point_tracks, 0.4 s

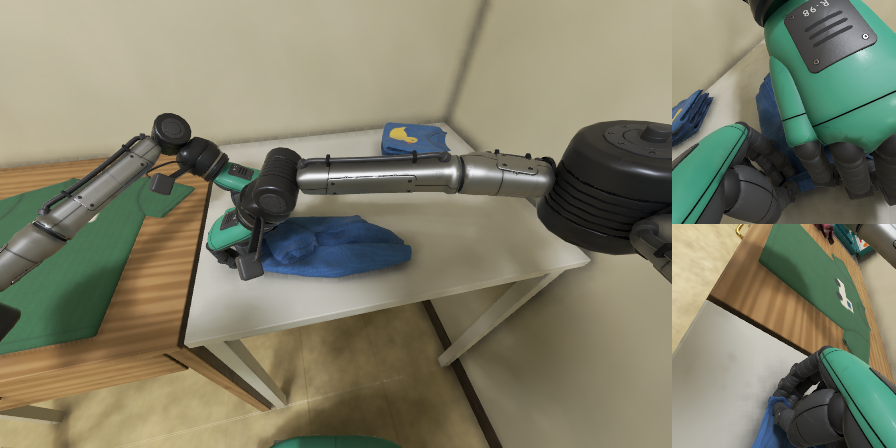R -161 70 464, 6 58 82, -100 -3 9, 0, tips 16 45 121, 21 59 125, 4 57 124, -13 54 122, -27 56 109. L -145 -1 529, 9 71 69, -100 8 5, 0, tips 17 -42 121, 21 -58 125, 4 -56 123, -13 -55 122, -28 -57 110. Base. Head 0 34. Camera 405, 0 -68 -74
0: (218.4, 223.7, 0.366)
1: (252.2, 261.7, 0.463)
2: (241.6, 261.2, 0.465)
3: (0.016, 0.045, 0.121)
4: (0.021, 0.059, 0.125)
5: (0.004, 0.057, 0.124)
6: (-0.013, 0.054, 0.122)
7: (-0.027, 0.056, 0.109)
10: (246.2, 173.6, 0.446)
11: (260.7, 222.9, 0.530)
12: (270.2, 222.2, 0.529)
13: (0.017, -0.042, 0.121)
14: (0.021, -0.058, 0.125)
15: (0.004, -0.056, 0.123)
16: (-0.013, -0.055, 0.122)
17: (-0.028, -0.057, 0.110)
base: (0.000, 0.000, 0.000)
head: (-0.001, 0.601)

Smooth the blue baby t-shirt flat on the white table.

0: (219.0, 223.7, 0.367)
1: (253.0, 261.7, 0.464)
2: (242.4, 261.3, 0.465)
3: (0.017, 0.058, 0.115)
4: (0.020, 0.046, 0.121)
5: (0.005, 0.052, 0.123)
6: (-0.013, 0.052, 0.122)
7: (-0.027, 0.054, 0.109)
10: (247.2, 173.8, 0.447)
11: (261.4, 223.2, 0.530)
12: (270.9, 222.5, 0.529)
13: (0.017, -0.056, 0.115)
14: (0.020, -0.048, 0.121)
15: (0.004, -0.054, 0.122)
16: (-0.013, -0.054, 0.122)
17: (-0.028, -0.056, 0.110)
